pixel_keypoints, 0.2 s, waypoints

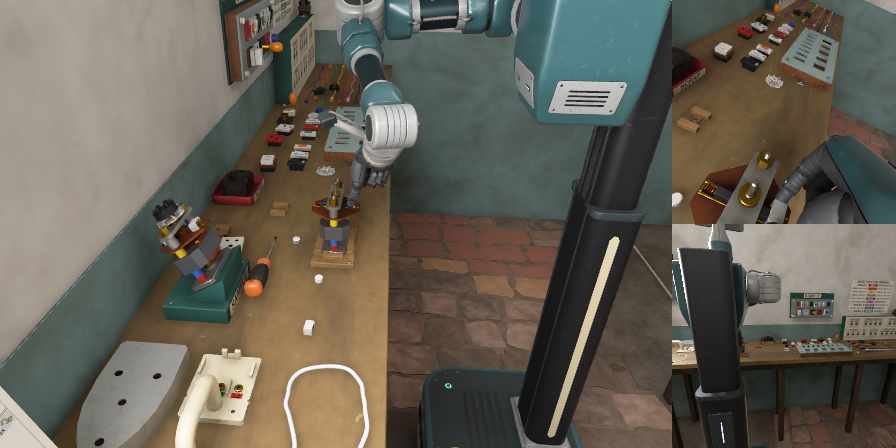R 32 -52 991, -27 81 51, 13 -50 86, 8, tips 15 31 124, 15 62 125, 7 45 63, -10 42 56, -22 42 51. Base. Camera 1375, 0 -86 -51

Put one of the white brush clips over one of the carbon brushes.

R533380503515465506516458499t501508498i501494498m500500500r500499501l501499501 B500500500
